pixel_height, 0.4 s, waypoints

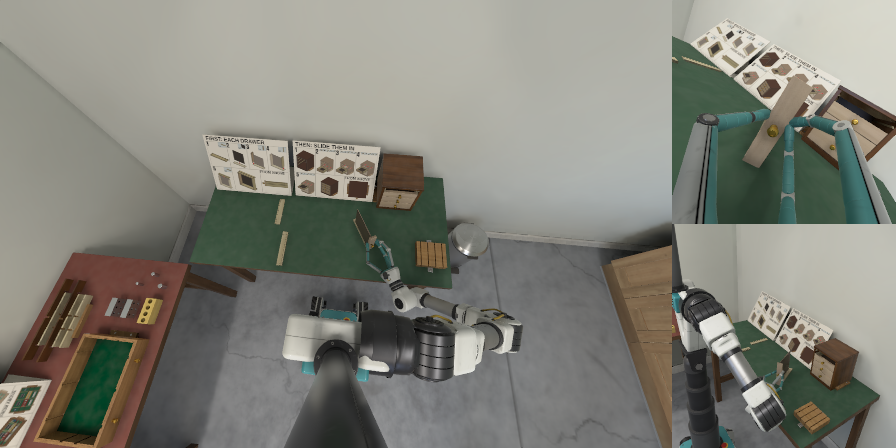R 171 1087 382, -40 -1 92, 92 -3 40, 21, tips 0 -29 198, 6 10 196, 0 9 193. Base. Camera 1180, 0 92 40, 100 1 0

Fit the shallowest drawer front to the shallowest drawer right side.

R373241089499500498491t500522495i482486491m512488493 B500500500
